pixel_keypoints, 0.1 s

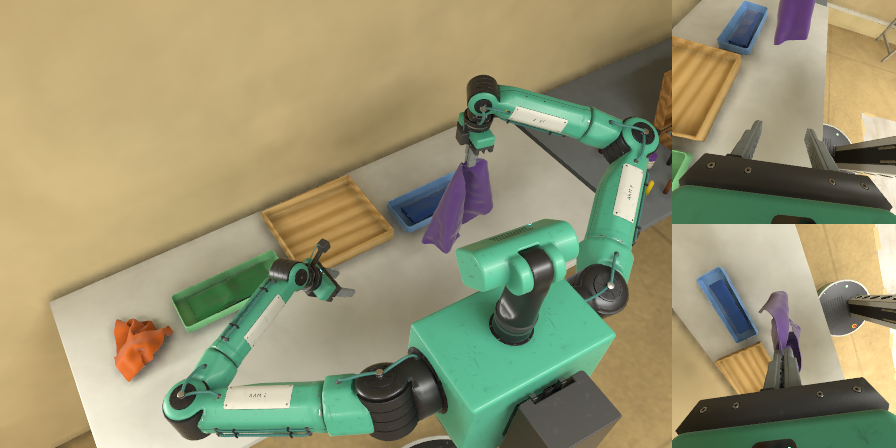R 342 -161 1576, 3 64 77, 28 73 -62, 3. L 16 155 1617, 61 18 77, 55 60 -57, 63. Base. Camera 1566, -2 -64 -77

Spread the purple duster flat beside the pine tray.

R624362490615409492621421489 L473583505514606502495571504 B500500500
